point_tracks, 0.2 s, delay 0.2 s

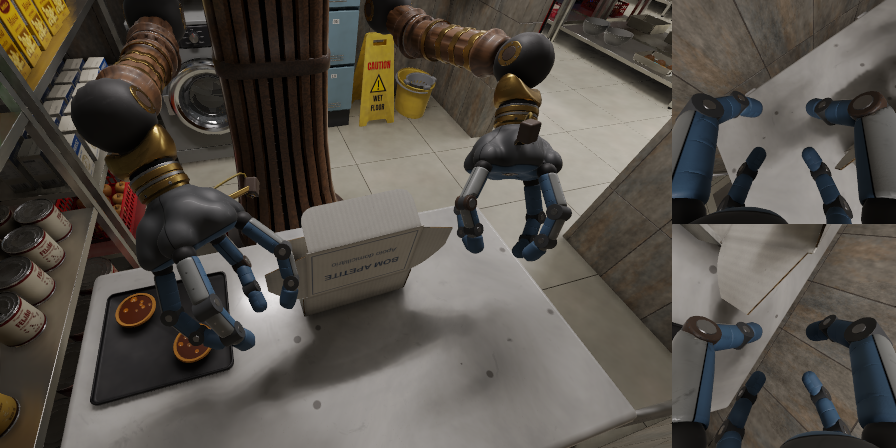R -109 118 417, 50 85 16, 7 14 -99, 80, tips 0 -50 179, 50 0 179, 0 50 179, -50 0 179. L 253 32 503, -12 99 1, -89 -11 -45, 80, tips 0 50 178, 49 0 178, 0 -49 178, -49 0 178. Base. Camera 595, 4 -65 -76
0: (196.2, 235.8, 0.398)
1: (256.0, 300.3, 0.467)
2: (241.3, 333.5, 0.368)
3: (0.000, -0.050, 0.179)
4: (0.050, 0.000, 0.179)
5: (0.000, 0.050, 0.179)
6: (-0.050, 0.000, 0.179)
10: (508.4, 166.5, 0.503)
11: (476.2, 241.0, 0.481)
12: (518.8, 246.1, 0.526)
13: (0.000, 0.050, 0.178)
14: (0.049, 0.000, 0.178)
15: (0.000, -0.049, 0.178)
16: (-0.049, 0.000, 0.178)
base: (0.000, 0.000, 0.000)

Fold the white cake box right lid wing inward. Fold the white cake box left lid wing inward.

0: (198.1, 235.2, 0.400)
1: (257.1, 299.7, 0.468)
2: (242.6, 332.6, 0.369)
10: (508.0, 166.7, 0.503)
11: (476.1, 241.2, 0.480)
12: (519.0, 246.3, 0.525)
14: (0.050, 0.000, 0.178)
15: (0.000, -0.050, 0.178)
16: (-0.050, 0.000, 0.178)
